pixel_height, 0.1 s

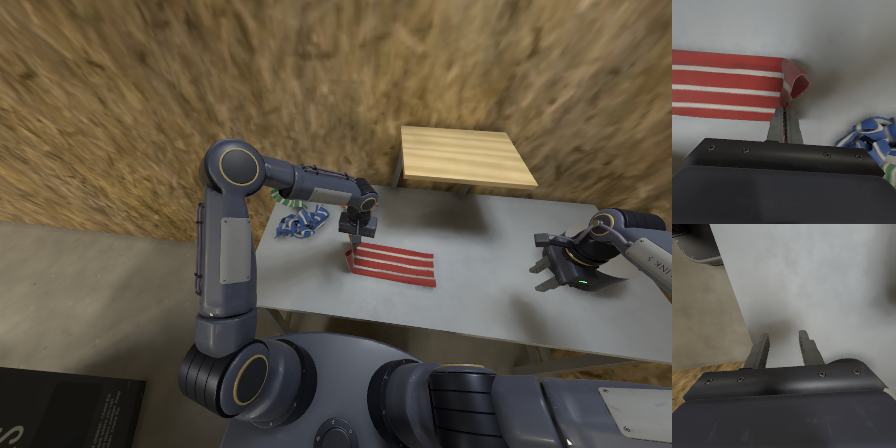R 538 559 251, 0 100 0, 22 0 97, 42. L 66 635 417, 0 100 0, -98 0 22, 3. Base. Head 8 52. Camera 730, 0 79 61, 100 0 0

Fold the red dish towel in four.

R538277171500500500500 L361240106500500501503 B500500500 E499500
